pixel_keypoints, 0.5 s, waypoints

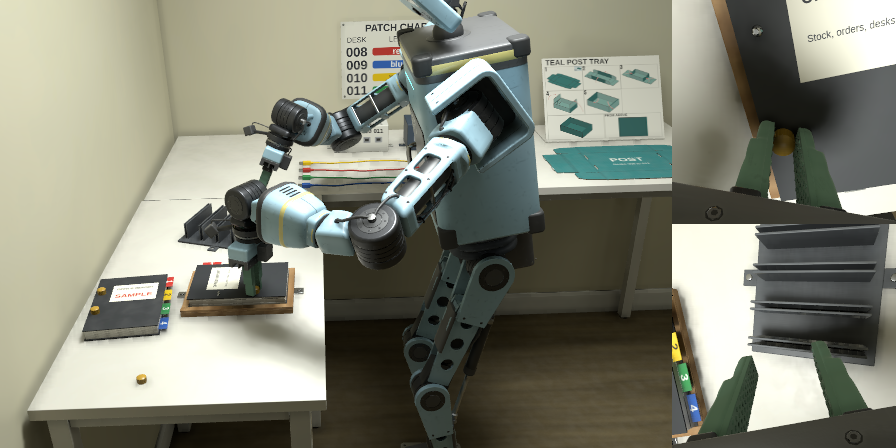R -195 -86 1828, -38 90 23, 3 -24 97, 45. L -180 137 1551, 1 90 43, 40 -40 82, 17. Base. Camera 1692, -2 -90 -43

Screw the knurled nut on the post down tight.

R440385500 L415519500424592490414593509 B500500500
